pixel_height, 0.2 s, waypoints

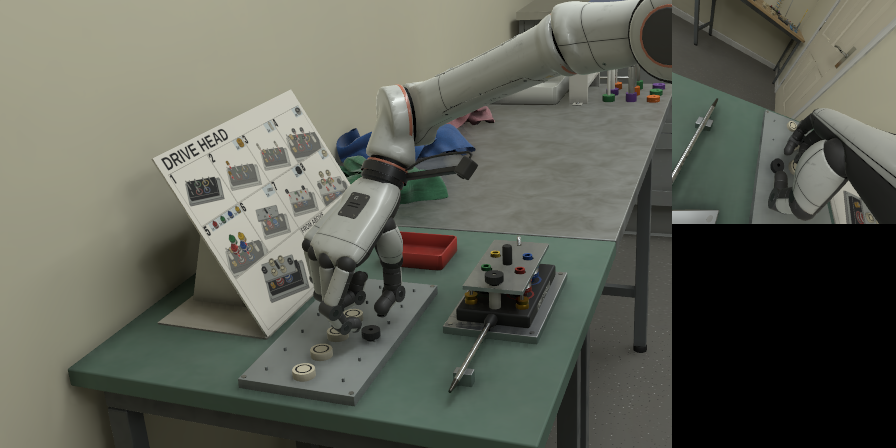R -8 563 1107, 1 100 1, -71 1 -70, 18, tips 24 38 155, 24 94 156, 9 62 105, -14 57 93, -31 55 84. Base. Camera 599, -3 35 94, 100 9 0

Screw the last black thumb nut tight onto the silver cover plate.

R366325033500500501499t500500500i500500500m500500500r500500500l501501499 B500500500
